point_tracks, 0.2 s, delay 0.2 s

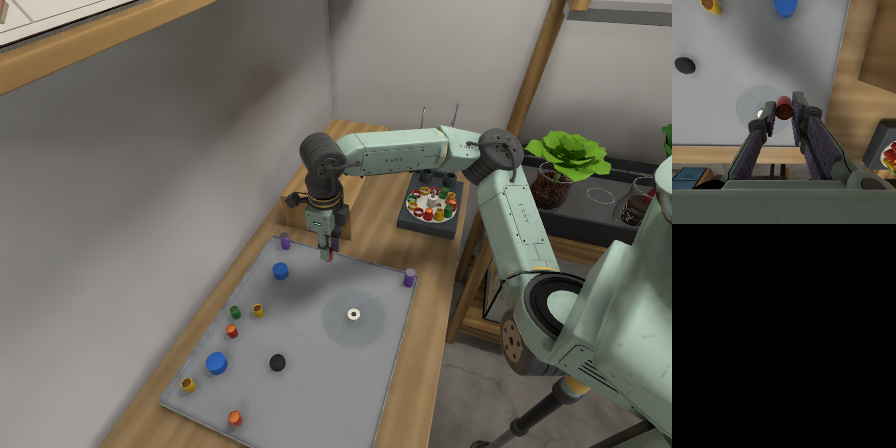R -19 56 785, 2 71 71, 35 -67 65, 20. Base. Camera 762, -3 -70 -71
0: (324.2, 208.9, 0.700)
1: (323.2, 254.1, 0.772)
2: (329.7, 241.5, 0.798)
base: (0.000, 0.000, 0.000)

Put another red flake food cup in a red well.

0: (364.9, 181.2, 0.761)
1: (361.1, 224.8, 0.834)
2: (365.4, 215.2, 0.858)
